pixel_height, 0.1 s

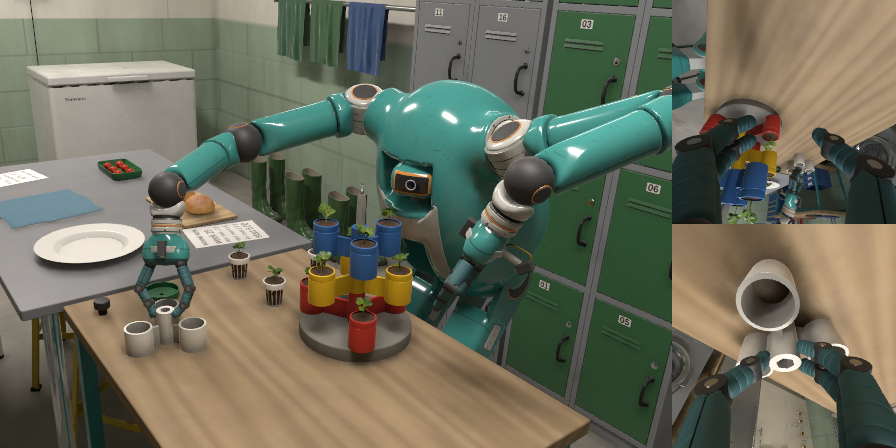R -312 608 1121, 3 91 -42, 100 -2 4, 27, tips 0 -22 146, 12 21 147, -12 23 147. L 203 474 960, -38 90 21, -48 0 -88, 61, tips 0 40 146, 12 -39 147, -12 -39 147. Base. Camera 675, 1 35 94, 100 -3 0

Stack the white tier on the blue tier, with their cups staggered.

R164308067500500500483t500513495i500491497m500490497 L448292201500500500501t500501500i500500500m500499500 B500500500
